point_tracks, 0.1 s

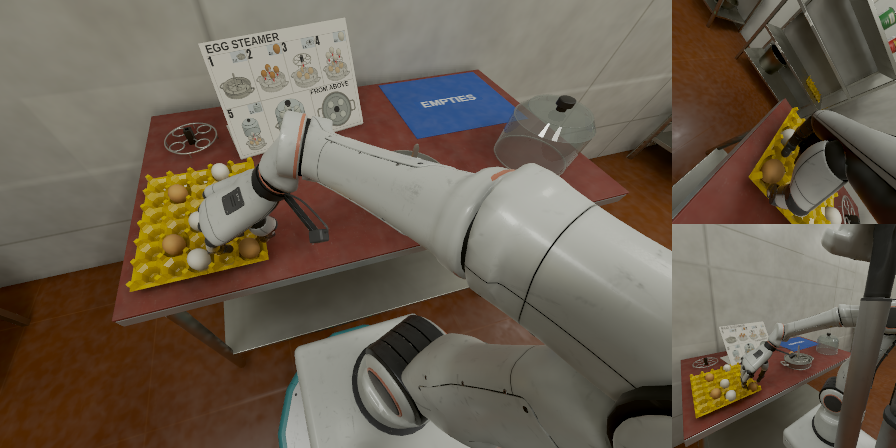R -190 38 594, -12 33 94, -93 29 -22, 33, tips 21 29 176, 22 104 178, 9 62 105, -14 58 93, -30 56 84. Base. Camera 566, 0 -60 -80
0: (232.0, 222.2, 0.481)
1: (257.2, 237.4, 0.599)
2: (232.0, 245.2, 0.588)
3: (0.021, 0.029, 0.176)
4: (0.022, 0.104, 0.178)
5: (0.009, 0.062, 0.105)
6: (-0.014, 0.058, 0.093)
7: (-0.030, 0.056, 0.084)
base: (0.000, 0.000, 0.000)

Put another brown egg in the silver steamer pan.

0: (234.6, 227.5, 0.493)
1: (256.6, 241.9, 0.610)
2: (236.2, 248.2, 0.600)
3: (0.021, 0.034, 0.176)
4: (0.022, 0.099, 0.178)
